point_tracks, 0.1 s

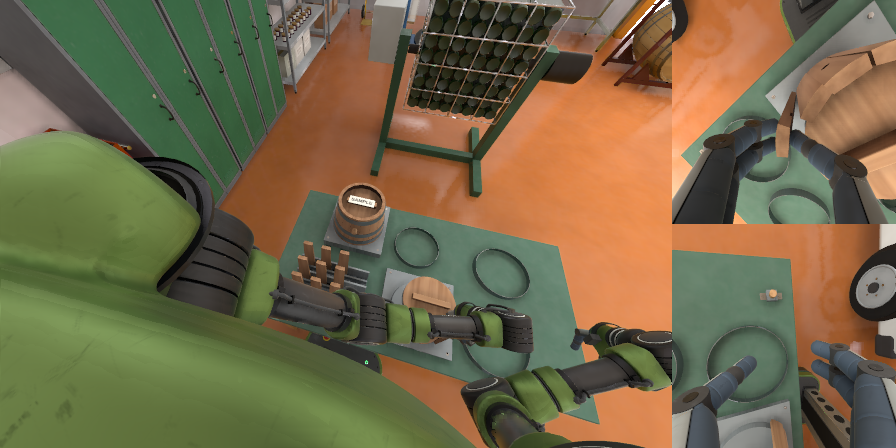R 694 383 630, 11 76 64, -26 64 -72, 59, tips 0 -39 145, 12 37 146, -12 37 146. L 395 346 726, 11 65 75, -47 -63 62, 8, tips 0 13 145, 12 -13 146, -12 -12 147. Base. Camera 1004, 0 -51 -86
0: (610.6, 341.3, 0.553)
1: (574.8, 345.0, 0.658)
2: (589.9, 375.4, 0.601)
3: (0.000, -0.039, 0.145)
4: (0.012, 0.037, 0.146)
5: (-0.012, 0.037, 0.146)
10: (469.7, 317.2, 0.636)
11: (453.5, 325.8, 0.735)
12: (460.5, 333.8, 0.717)
13: (0.000, 0.013, 0.145)
14: (0.012, -0.013, 0.146)
15: (-0.012, -0.012, 0.147)
base: (0.000, 0.000, 0.000)

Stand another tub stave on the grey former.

0: (611.1, 341.7, 0.554)
1: (575.1, 345.2, 0.659)
2: (590.4, 375.8, 0.601)
4: (0.012, 0.038, 0.146)
5: (-0.012, 0.038, 0.146)
10: (470.0, 317.2, 0.637)
11: (454.8, 326.9, 0.733)
12: (459.7, 332.6, 0.720)
13: (0.000, 0.000, 0.139)
14: (0.012, -0.004, 0.143)
15: (-0.012, 0.000, 0.143)
